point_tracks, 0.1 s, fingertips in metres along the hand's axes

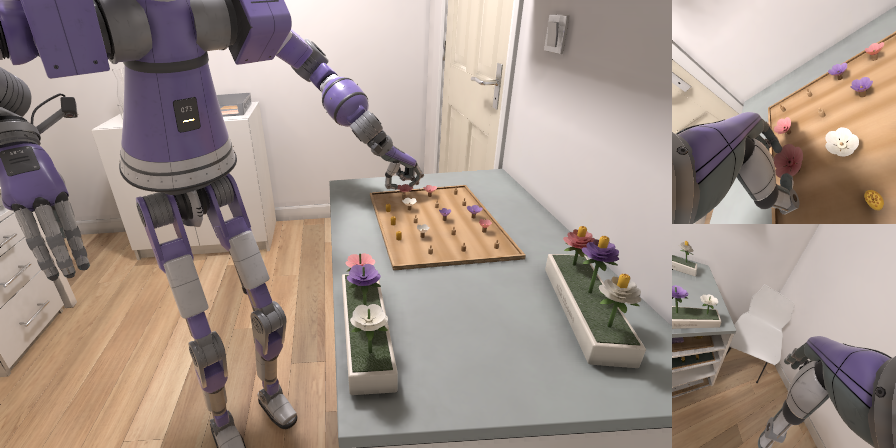R -359 29 566, 6 88 47, 61 34 -72, 96, tips 15 -12 123, 21 106 124, 4 106 125, -13 107 122. L 201 -104 1251, 6 88 47, -97 16 -17, 21, tips 16 -21 106, 17 -71 108, 6 -44 70, -10 -40 63. Base. Camera 542, -6 -88 -47
0: (32.7, 160.1, 0.509)
1: (62.1, 229.7, 0.607)
2: (75.7, 262.2, 0.524)
3 thumb: (0.015, -0.012, 0.123)
4 index: (0.021, 0.106, 0.124)
5 middle: (0.004, 0.106, 0.125)
6 ring: (-0.013, 0.107, 0.122)
10: (403.1, 149.2, 1.195)
11: (395.9, 189.0, 1.248)
12: (409.0, 187.0, 1.255)
13 thumb: (0.016, -0.021, 0.106)
14 index: (0.017, -0.071, 0.108)
15 middle: (0.006, -0.044, 0.070)
16 ring: (-0.010, -0.040, 0.063)
base: (0.000, 0.000, 0.000)

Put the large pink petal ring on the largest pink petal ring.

0: (32.6, 160.1, 0.509)
1: (62.1, 229.7, 0.607)
2: (75.6, 262.2, 0.524)
10: (402.1, 143.8, 1.169)
11: (395.2, 184.5, 1.223)
12: (407.9, 182.8, 1.228)
13 thumb: (0.017, -0.022, 0.106)
14 index: (0.017, -0.068, 0.107)
15 middle: (0.006, -0.044, 0.069)
16 ring: (-0.010, -0.041, 0.061)
